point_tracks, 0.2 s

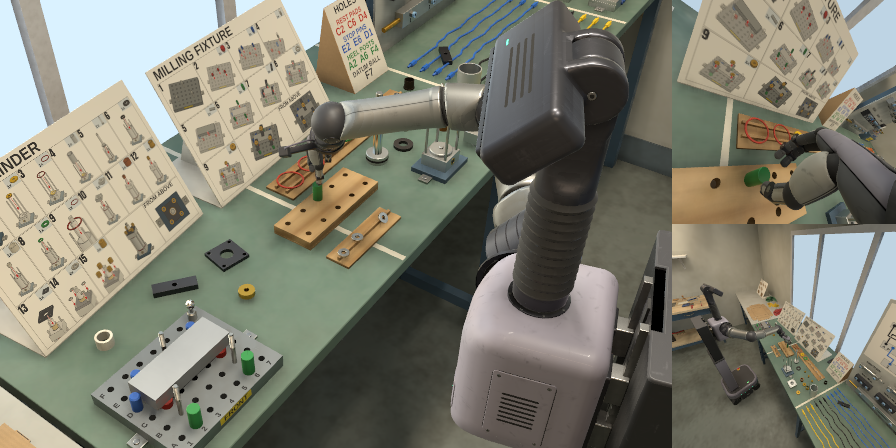R -36 -99 1504, 0 76 65, -17 -64 75, 29, tips 12 18 105, 20 60 105, 5 60 105, -8 34 56. Base. Camera 1819, -1 -76 -65
0: (315.4, 120.0, 1.426)
1: (318.4, 179.6, 1.485)
2: (314.6, 164.9, 1.522)
3: (0.012, 0.018, 0.105)
4: (0.020, 0.060, 0.105)
5: (0.005, 0.060, 0.105)
6: (-0.008, 0.034, 0.056)
base: (0.000, 0.000, 0.000)

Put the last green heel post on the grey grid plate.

0: (315.4, 123.2, 1.430)
1: (318.4, 182.6, 1.489)
2: (314.7, 167.8, 1.526)
3: (0.013, 0.018, 0.105)
